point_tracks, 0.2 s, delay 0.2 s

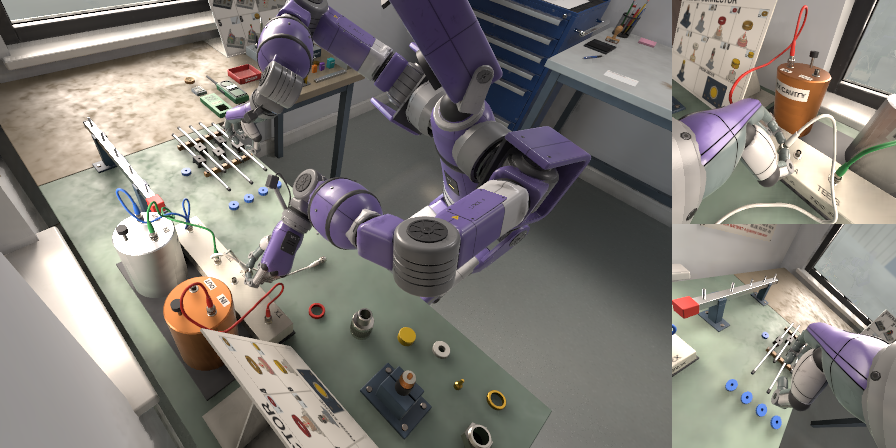R -221 -181 905, -11 68 72, -80 -50 35, 13, tips 17 27 106, 17 67 108, 6 44 74, -10 41 66. L -182 103 777, -71 52 47, -8 -73 67, 2, tips 18 -34 106, 19 -58 108, 7 -45 62, -10 -43 55. Base. Camera 720, 11 -68 -73
0: (238.8, 101.4, 0.818)
1: (247.5, 150.2, 0.900)
2: (237.8, 144.3, 0.911)
3: (0.017, 0.027, 0.106)
4: (0.017, 0.067, 0.108)
5: (0.006, 0.044, 0.074)
6: (-0.010, 0.041, 0.066)
10: (284.0, 244.7, 0.720)
11: (246.4, 268.9, 0.784)
12: (245.6, 277.8, 0.769)
13: (0.018, -0.034, 0.106)
14: (0.019, -0.058, 0.108)
15: (0.007, -0.045, 0.062)
16: (-0.010, -0.043, 0.055)
base: (0.000, 0.000, 0.000)

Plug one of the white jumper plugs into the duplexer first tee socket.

0: (238.9, 101.3, 0.818)
1: (247.6, 150.1, 0.900)
2: (237.8, 144.2, 0.911)
3: (0.017, 0.028, 0.106)
4: (0.017, 0.066, 0.108)
5: (0.006, 0.043, 0.074)
10: (283.8, 245.0, 0.720)
11: (245.8, 269.6, 0.783)
12: (245.1, 277.6, 0.770)
13: (0.019, -0.040, 0.103)
14: (0.020, -0.050, 0.103)
15: (0.007, -0.045, 0.063)
